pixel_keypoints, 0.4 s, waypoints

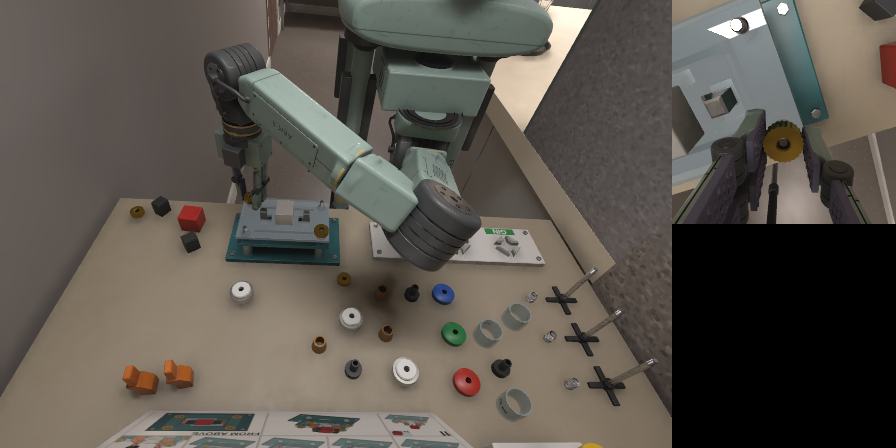R -172 -60 687, -9 68 73, -94 -30 15, 26. Base. Camera 571, 9 -68 -73

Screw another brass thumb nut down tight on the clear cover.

R408379498416463487412445509 B500500500
